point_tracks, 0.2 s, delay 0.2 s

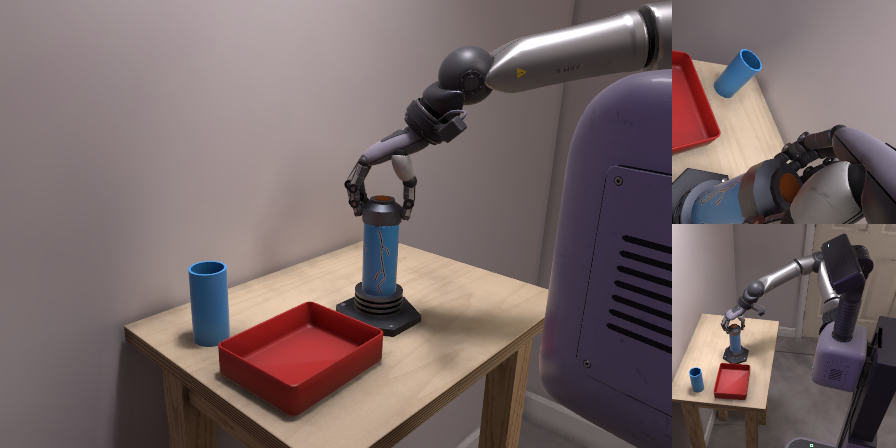R 62 -20 762, -1 95 31, -95 -11 30, 50, tips 13 8 105, 20 70 106, 4 71 106, -10 66 102. Base. Camera 380, 1 -95 -31
0: (384.4, 118.0, 0.725)
1: (406.6, 210.7, 0.752)
2: (355.8, 205.4, 0.773)
3: (0.013, 0.008, 0.105)
4: (0.020, 0.070, 0.106)
5: (0.004, 0.071, 0.106)
6: (-0.010, 0.066, 0.102)
base: (0.000, 0.000, 0.000)

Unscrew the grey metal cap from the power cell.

0: (383.5, 117.0, 0.725)
1: (405.8, 214.1, 0.733)
2: (356.2, 200.9, 0.790)
3: (0.012, 0.001, 0.105)
4: (0.018, 0.080, 0.106)
5: (0.004, 0.078, 0.106)
6: (-0.010, 0.077, 0.102)
